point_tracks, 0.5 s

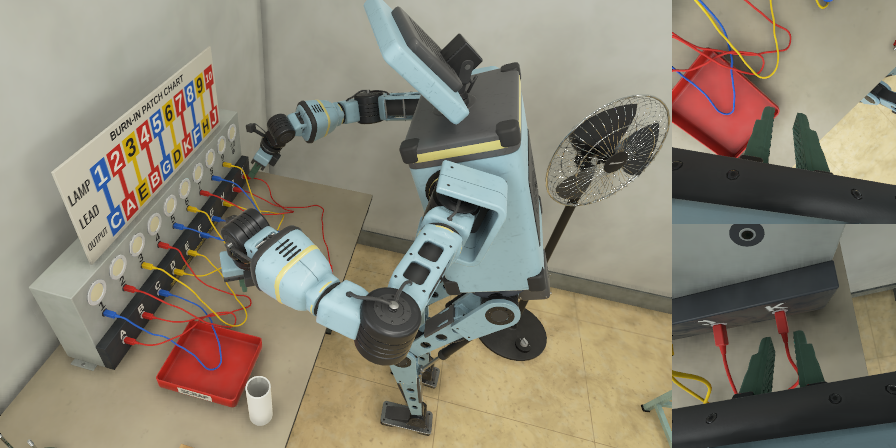R -274 -174 1594, -51 55 66, 25 -63 73, 22. L -186 133 1053, -10 56 82, 96 -15 22, 22. Base. Camera 1016, 5 -74 -67
0: (268.0, 147.1, 1.515)
1: (250.4, 174.3, 1.578)
2: (255.1, 167.3, 1.609)
10: (248.0, 255.8, 0.954)
11: (260.2, 281.7, 1.057)
12: (241.2, 285.1, 1.048)
base: (0.000, 0.000, 0.000)

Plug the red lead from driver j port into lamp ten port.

0: (293.2, 139.1, 1.456)
1: (275.1, 171.7, 1.504)
2: (275.0, 164.1, 1.535)
10: (248.1, 255.6, 0.954)
11: (260.3, 281.6, 1.057)
12: (241.3, 285.0, 1.048)
